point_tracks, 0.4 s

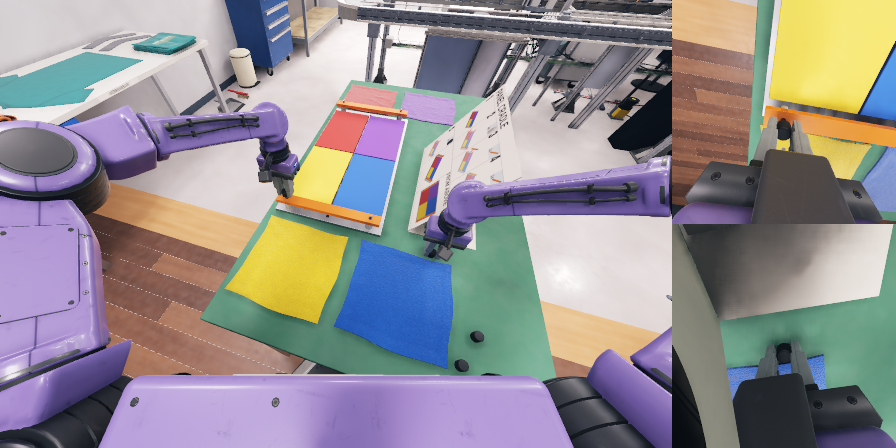R 266 76 616, 0 58 81, 95 25 -18, 21. L -149 -99 660, 0 58 81, 95 25 -18, 21. Base. Head 0 54. Camera 562, 0 -58 -81
0: (450.1, 225.7, 0.519)
1: (424.2, 248.8, 0.620)
2: (439.5, 252.8, 0.612)
10: (275.8, 155.8, 0.562)
11: (290.9, 191.0, 0.656)
12: (278.2, 188.0, 0.664)
base: (0.000, 0.000, 0.000)
head: (0.002, 0.949)

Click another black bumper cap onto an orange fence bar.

0: (450.1, 225.7, 0.519)
1: (428.1, 249.8, 0.618)
2: (435.6, 251.8, 0.614)
10: (276.2, 156.9, 0.565)
11: (287.8, 191.0, 0.661)
12: (281.7, 189.5, 0.665)
